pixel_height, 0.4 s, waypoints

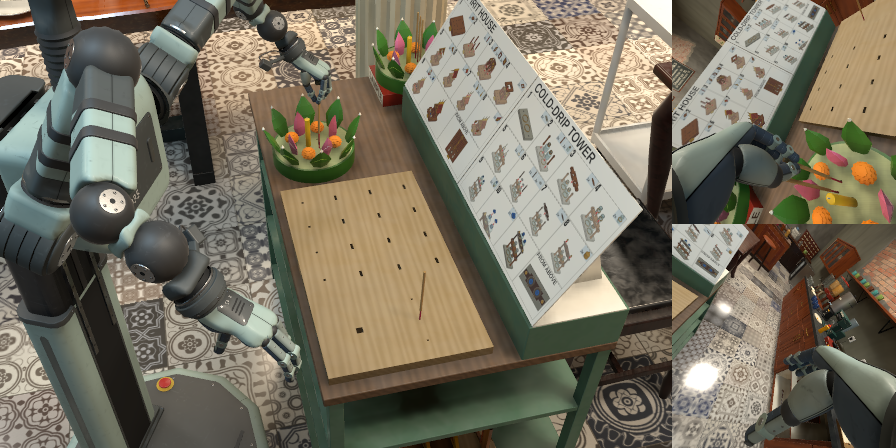R -115 776 589, 0 100 0, 97 0 -24, 81, tips 13 -10 103, 18 89 104, 3 90 105, -11 90 102. L -64 1022 1535, 4 100 -2, -97 4 23, 0, tips 13 -34 104, 20 -43 105, 6 -43 105, -8 -34 54. Base. Camera 1214, -1 68 73, 100 2 0

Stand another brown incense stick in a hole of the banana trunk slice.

R255354438 L316098189500500498500t500499500i500501500m500500500r500500500 B500500500
